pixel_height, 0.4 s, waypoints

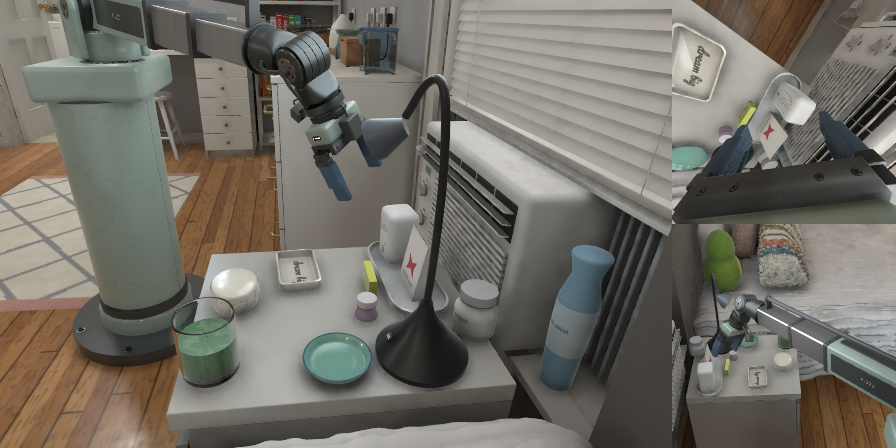R 43 263 732, 42 90 9, 55 -33 77, 94. Camera 444, 0 44 90, 100 -1 0

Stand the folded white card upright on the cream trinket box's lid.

R360188166543571493500
